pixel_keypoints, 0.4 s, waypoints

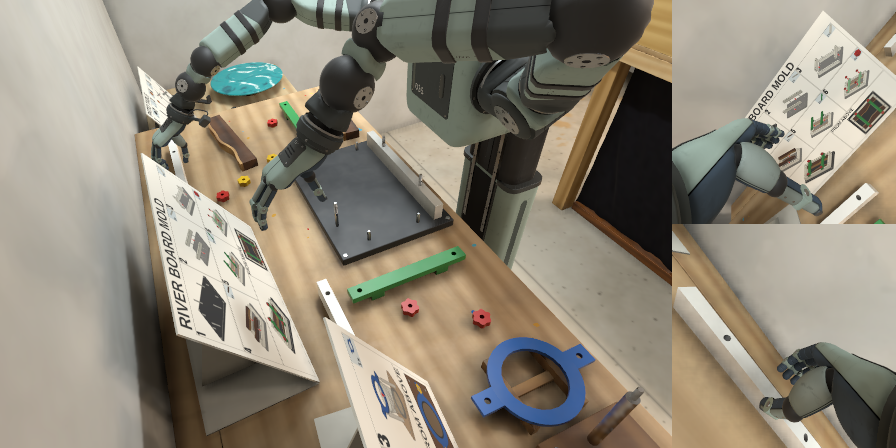R -418 -160 1102, 6 73 69, -88 36 -30, 38, tips 12 14 105, 17 65 105, 3 64 106, -11 65 102. L -68 -28 646, 7 72 69, 92 -31 23, 81, tips 13 10 103, 18 -89 104, 3 -89 105, -11 -90 102. Base. Camera 681, -7 -72 -69

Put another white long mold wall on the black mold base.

R328364523353418520335427523t501508499i500496499m500497499r500497500 L441371500485457500423487500 B500500500
